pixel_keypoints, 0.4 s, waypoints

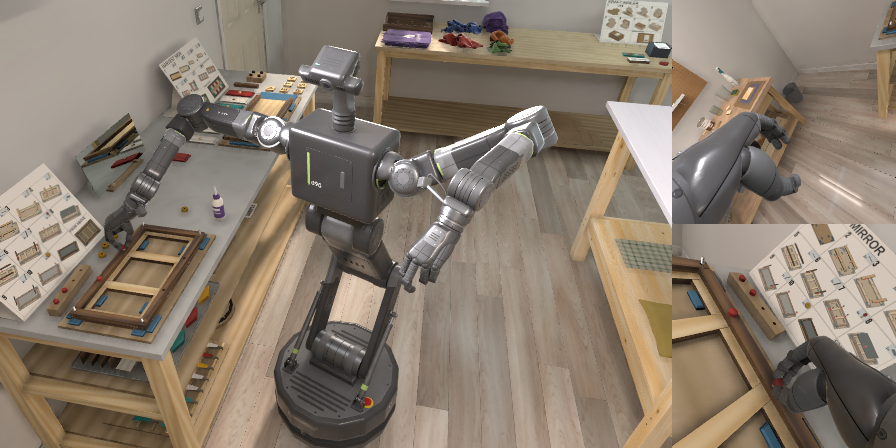R -693 66 1617, -4 81 59, -94 16 -29, 6, tips 15 35 124, 23 57 126, 7 56 125, -10 42 56, -22 42 51. L 180 118 1080, -2 79 62, 75 -40 53, 46, tips 15 -16 124, 24 -77 125, 6 -77 125, -10 -40 66, -22 -39 60. Base. Camera 1119, 1 -79 -62

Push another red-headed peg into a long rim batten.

R280487503291531502285532504t501512496i499492497m500494497r500501500l501500500 L588516500592568502570591498t500500500i500501500m500500500r500500500l500500499 B500500500
